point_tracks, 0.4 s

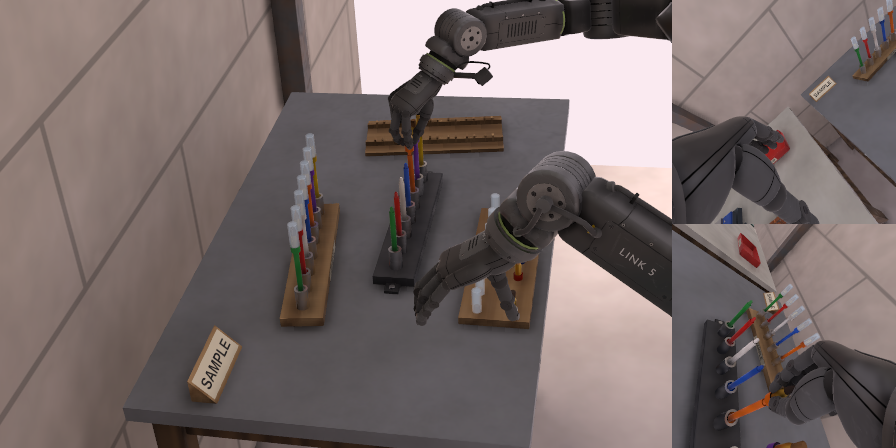R 127 -144 1929, -7 82 57, -81 29 -51, 3, tips 13 30 104, 20 44 106, 5 47 105, -8 36 47, -18 35 43. L 152 98 1283, 9 82 56, 97 5 -23, 81, tips 13 10 103, 18 -89 104, 3 -90 105, -11 -90 102, -24 -88 86. Base. Camera 1929, -9 -82 -56
0: (416.3, 77.1, 1.860)
1: (413.8, 137.5, 1.935)
2: (403.5, 140.9, 1.923)
3: (0.013, 0.030, 0.104)
4: (0.020, 0.044, 0.106)
5: (0.005, 0.047, 0.105)
6: (-0.008, 0.036, 0.047)
7: (-0.018, 0.035, 0.043)
10: (464.9, 222.5, 1.216)
11: (511.9, 311.9, 1.271)
12: (424.2, 305.8, 1.295)
13: (0.013, 0.010, 0.103)
14: (0.018, -0.089, 0.104)
15: (0.003, -0.090, 0.105)
16: (-0.011, -0.090, 0.102)
17: (-0.024, -0.088, 0.086)
base: (0.000, 0.000, 0.000)

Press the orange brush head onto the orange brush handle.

0: (417.0, 81.6, 1.866)
1: (413.8, 141.9, 1.940)
2: (404.9, 144.8, 1.930)
3: (0.014, 0.037, 0.102)
4: (0.019, 0.040, 0.104)
5: (0.005, 0.041, 0.103)
7: (-0.018, 0.035, 0.044)
10: (465.3, 222.5, 1.215)
11: (512.2, 312.0, 1.271)
12: (424.5, 305.8, 1.294)
